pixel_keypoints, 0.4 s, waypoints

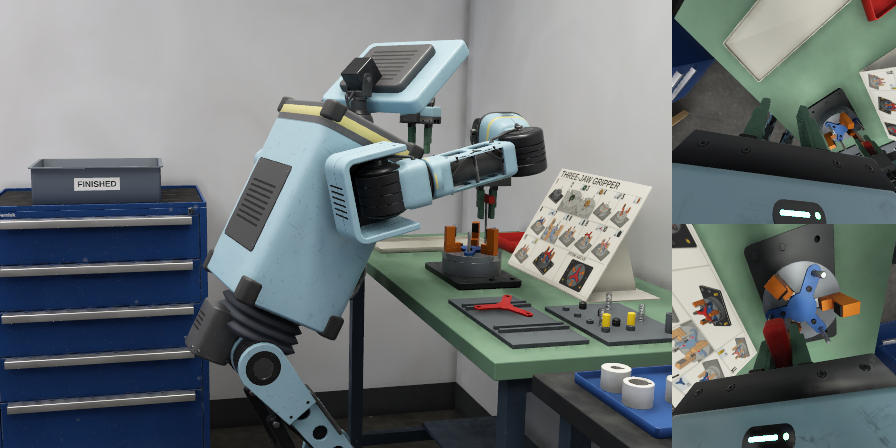R 382 -26 2112, 0 99 17, -98 3 -19, 17. L 238 -214 2372, -1 99 17, 78 12 -62, 38. Base. Camera 487, 1 -99 -17

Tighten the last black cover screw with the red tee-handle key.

R649415502653485495643484508 L583324500 B500500500
